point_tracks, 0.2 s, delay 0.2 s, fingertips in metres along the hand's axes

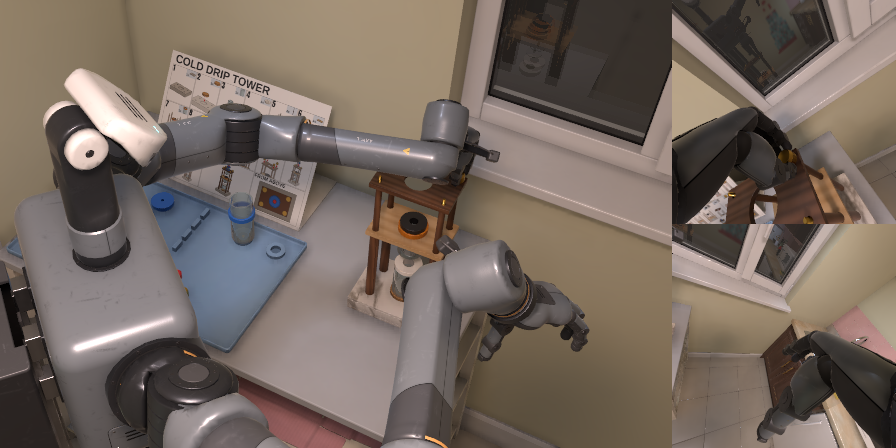R 252 153 1219, -3 69 72, 92 -27 30, 96, tips 17 -13 122, 29 106 123, 6 107 125, -18 107 121. L 229 -95 1703, -3 69 72, -39 66 -64, 17, tips 17 -30 123, 25 -64 124, 6 -63 124, -13 -40 63. Base. Camera 2315, 3 -69 -72
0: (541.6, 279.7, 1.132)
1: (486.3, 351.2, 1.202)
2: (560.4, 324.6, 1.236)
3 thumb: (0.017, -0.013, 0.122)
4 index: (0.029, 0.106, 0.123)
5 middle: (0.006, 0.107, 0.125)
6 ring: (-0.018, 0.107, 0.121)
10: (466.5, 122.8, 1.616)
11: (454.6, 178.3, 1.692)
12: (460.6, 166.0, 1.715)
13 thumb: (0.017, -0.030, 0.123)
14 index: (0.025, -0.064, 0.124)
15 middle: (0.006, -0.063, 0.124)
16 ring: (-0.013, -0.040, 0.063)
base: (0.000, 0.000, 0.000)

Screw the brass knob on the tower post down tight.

0: (541.6, 279.6, 1.132)
1: (486.4, 351.2, 1.202)
2: (560.5, 324.6, 1.236)
10: (466.9, 122.6, 1.615)
11: (452.4, 173.0, 1.700)
12: (463.1, 170.6, 1.706)
13 thumb: (0.018, -0.040, 0.120)
14 index: (0.025, -0.059, 0.123)
15 middle: (0.006, -0.058, 0.123)
16 ring: (-0.013, -0.040, 0.060)
